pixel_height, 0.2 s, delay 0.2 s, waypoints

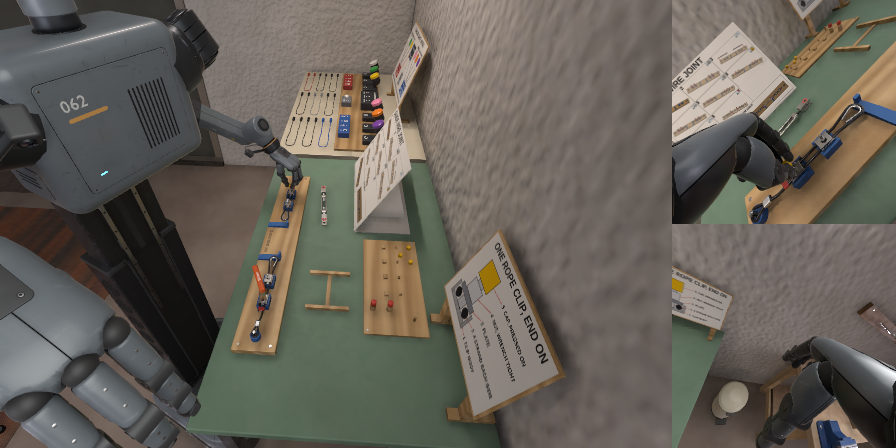R -164 262 106, 0 100 0, 88 0 -47, 96, tips 17 -13 122, 29 106 123, 6 107 125, -18 107 121. L -157 717 983, 0 100 1, -97 0 25, 4, tips 17 -37 124, 24 -57 125, 6 -57 124, -14 -43 56. Base. Camera 794, 1 68 73, 100 -2 0

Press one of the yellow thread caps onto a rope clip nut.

R116377532 L289183076500500500496t501488496i499507498m500505498r500501501 B500501500
